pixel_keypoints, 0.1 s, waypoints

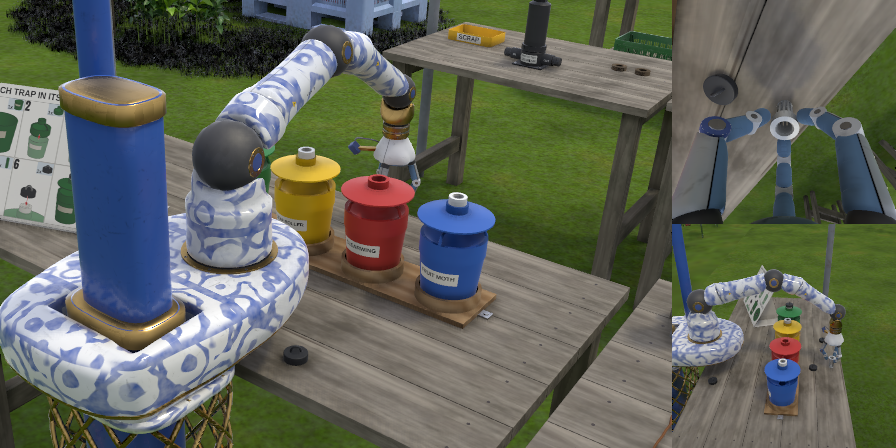R 127 -61 1980, -3 90 44, 56 -35 75, 36, tips 0 -26 146, 22 13 147, -22 13 147. Base. Camera 875, 4 -90 -44

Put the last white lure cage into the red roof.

R557386501550462505557456496t500512496i484491493m515491493 B501500500
